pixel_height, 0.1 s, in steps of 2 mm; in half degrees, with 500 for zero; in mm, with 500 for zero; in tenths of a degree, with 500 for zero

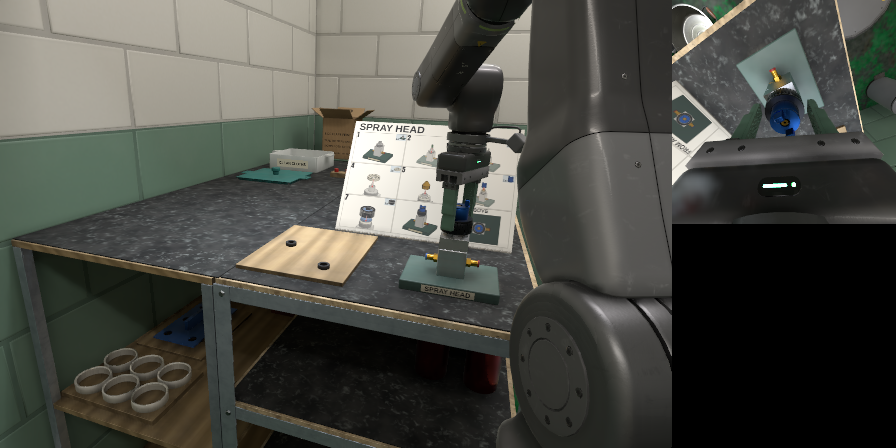R 225 203 708, 0 100 0, -66 0 -75, 66. Base. Camera 1237, 1 30 96, 100 -3 0

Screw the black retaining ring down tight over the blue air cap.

R457213521500500500500 B500500500
